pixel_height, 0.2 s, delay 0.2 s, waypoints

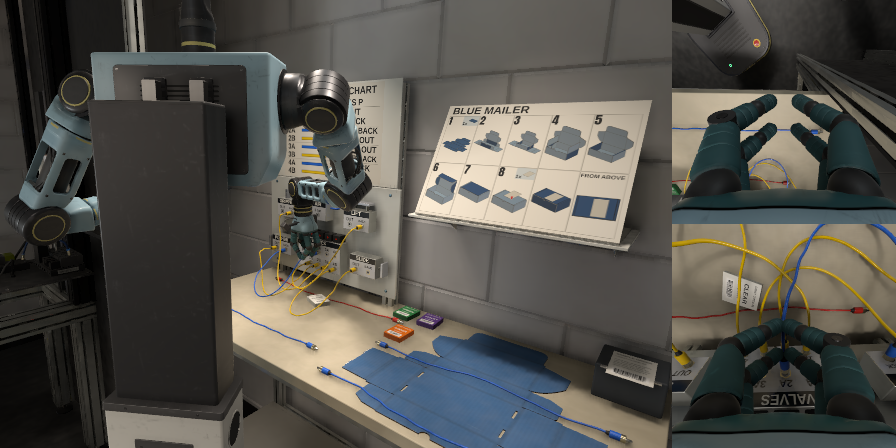R -90 381 1308, 6 100 7, -74 0 68, 0, tips 19 -7 130, 19 5 129, -19 8 130, -19 -8 130. L -454 365 1106, 0 100 0, -76 0 65, 14, tips 19 15 131, 19 -15 131, -19 -16 131, -19 16 131. Base. Camera 520, 0 21 98, 100 -2 0

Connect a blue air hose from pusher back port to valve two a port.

R306253140500500500500t500516492i500477486m500475485r500525485 L169265156500499500499t500501500i500499500m500501500r500500500 B500500500
